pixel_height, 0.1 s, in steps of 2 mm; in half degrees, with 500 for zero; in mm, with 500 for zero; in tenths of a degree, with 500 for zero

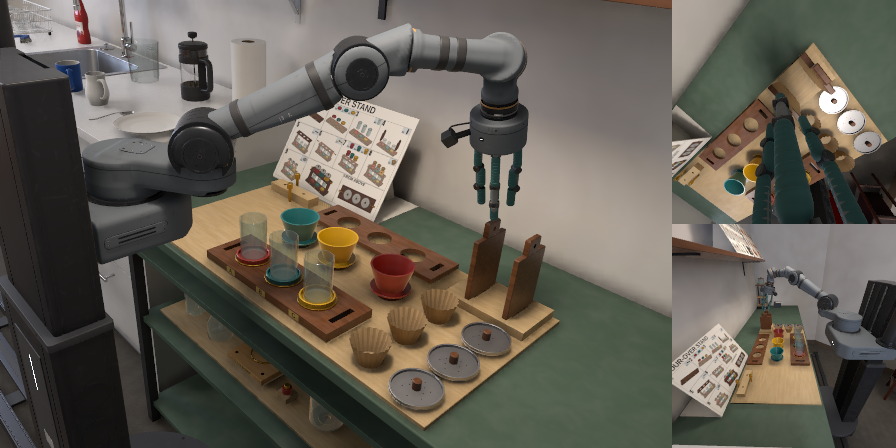R 335 480 1055, 18 97 19, 69 1 -72, 48. Base. Camera 1500, 2 46 89, 100 -5 0

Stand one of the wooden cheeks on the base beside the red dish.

R495207505500500499500 B500500500
